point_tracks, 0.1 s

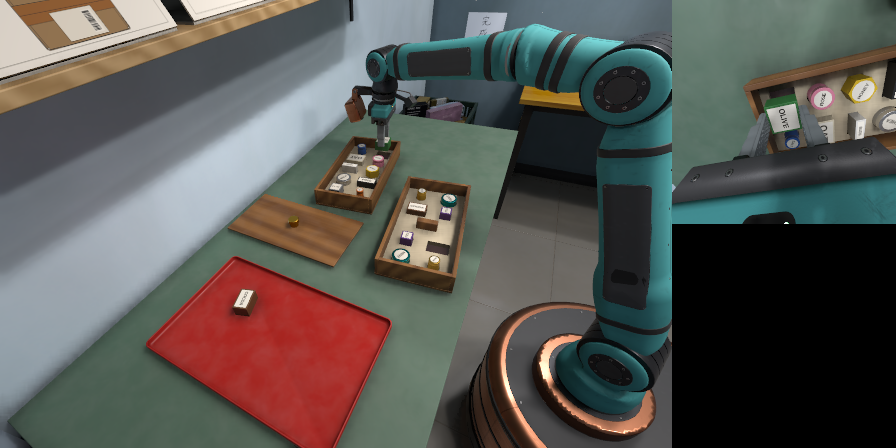R 150 -270 1052, 7 75 66, -36 64 -68, 41. Base. Camera 584, -7 -75 -66
0: (383.1, 100.5, 0.972)
1: (384.7, 133.7, 1.072)
2: (379.7, 142.6, 1.031)
base: (0.000, 0.000, 0.000)

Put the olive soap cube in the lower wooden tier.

0: (382.9, 108.1, 0.987)
1: (384.1, 140.8, 1.084)
2: (379.9, 148.4, 1.049)
